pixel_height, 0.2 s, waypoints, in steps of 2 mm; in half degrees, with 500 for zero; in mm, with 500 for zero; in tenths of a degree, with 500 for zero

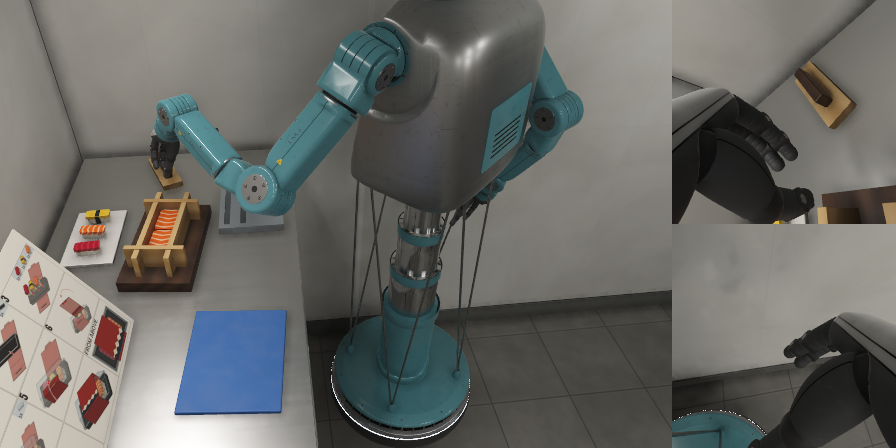R 388 1062 1324, -49 86 -13, 46 38 80, 96, tips 15 -12 123, 21 106 124, 4 106 125. L -410 756 1128, -21 97 -12, 51 1 -86, 29, tips 15 -25 124, 21 -69 126, 4 -69 125. Base. Camera 1794, 1 64 77, 100 -1 0

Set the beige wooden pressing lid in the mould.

R457217366t500500500i500500500 L162161519509472488501t500500500i500500500m500500500 B500500500
